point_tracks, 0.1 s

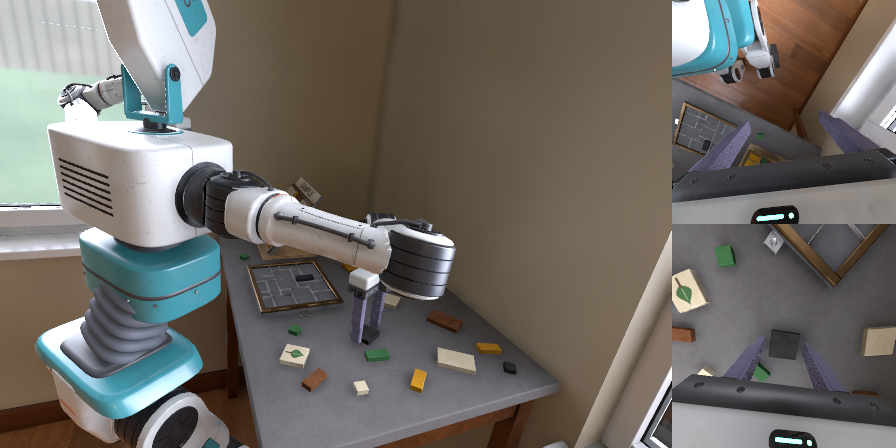R 71 248 865, -9 93 35, 61 -22 76, 70. L -464 -136 1031, -9 93 35, -84 -26 48, 128. Base. Camera 548, 9 -93 -35
0: (371.2, 283.3, 0.824)
1: (354.1, 336.3, 0.831)
2: (374.7, 319.5, 0.900)
10: (168.3, 131.5, 0.989)
11: (155.4, 169.7, 1.066)
12: (187.9, 180.2, 0.995)
base: (0.000, 0.000, 0.000)

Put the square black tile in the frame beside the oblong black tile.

0: (371.2, 283.4, 0.824)
1: (357.5, 333.5, 0.842)
2: (371.8, 321.9, 0.889)
10: (168.4, 131.4, 0.989)
11: (155.4, 169.7, 1.066)
12: (188.0, 180.1, 0.995)
